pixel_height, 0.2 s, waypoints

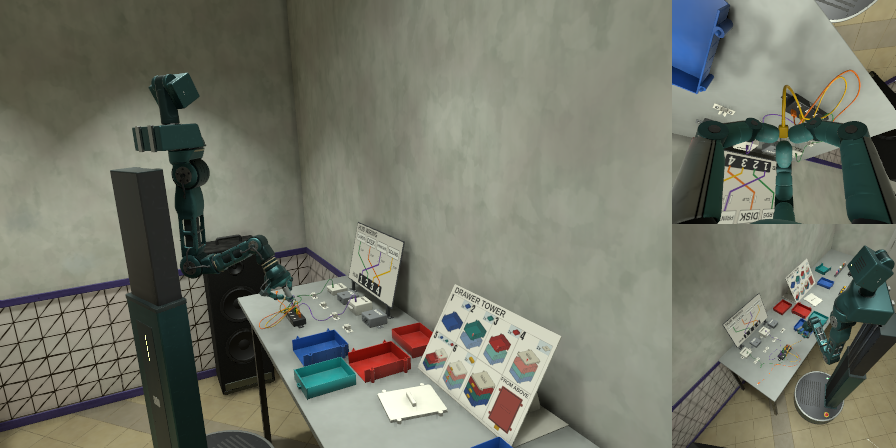R -231 662 1645, 19 90 39, -54 -23 81, 10, tips 0 -15 137, 12 7 136, -9 5 134. Base. Camera 825, -1 23 97, 100 6 0

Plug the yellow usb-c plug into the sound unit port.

R287299174502496499490t500503498i498497498m500500500 B501500500
